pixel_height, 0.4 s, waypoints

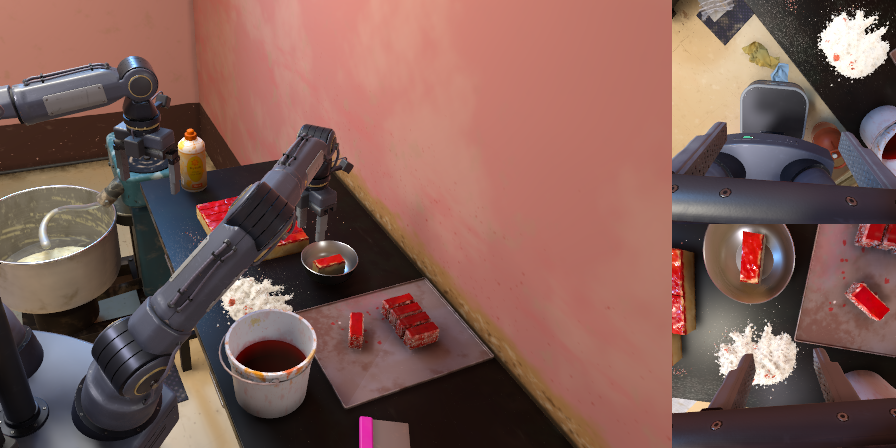R -2 814 1140, -1 100 -1, 65 0 -76, 57. L -343 676 1088, 0 100 0, 94 0 -34, 110. Camera 1039, 4 57 82, 100 -7 0

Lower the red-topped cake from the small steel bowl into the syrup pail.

R330240114500531499500 L149180362
